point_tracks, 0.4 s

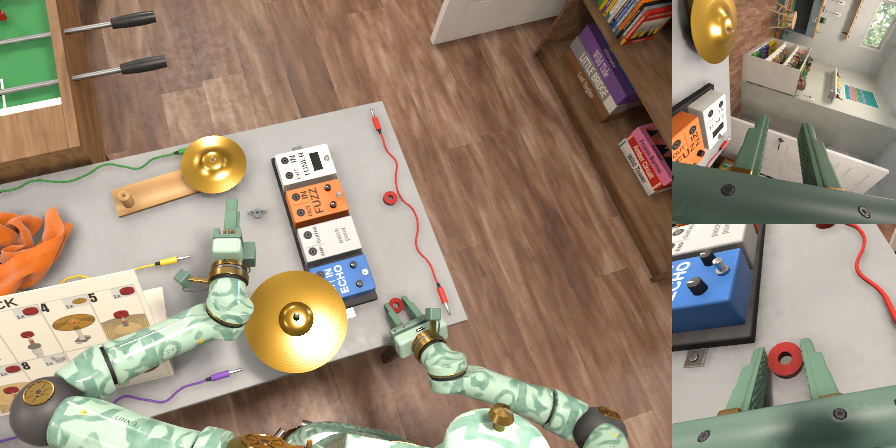R 136 181 1221, -38 -50 78, 91 -35 22, 33. L -194 -24 1037, -5 -83 55, 5 -55 -83, 30. Base. Camera 1204, 8 -37 -93
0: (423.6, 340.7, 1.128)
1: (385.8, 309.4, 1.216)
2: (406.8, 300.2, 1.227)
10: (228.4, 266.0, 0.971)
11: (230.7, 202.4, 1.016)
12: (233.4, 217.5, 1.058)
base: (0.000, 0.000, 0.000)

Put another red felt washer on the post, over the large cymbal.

0: (426.0, 338.3, 1.086)
1: (388.1, 305.6, 1.175)
2: (405.7, 297.7, 1.185)
10: (228.2, 266.1, 0.971)
11: (230.5, 202.4, 1.016)
12: (233.2, 217.6, 1.058)
